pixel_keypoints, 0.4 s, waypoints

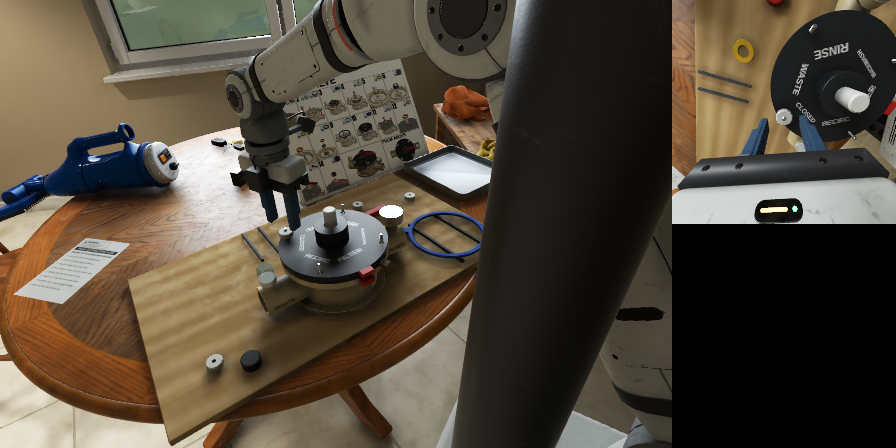R -94 -10 689, 9 82 57, 80 28 -53, 44. Base. Camera 529, -10 -81 -57

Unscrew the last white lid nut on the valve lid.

R438419523437500520463516521 B500500500
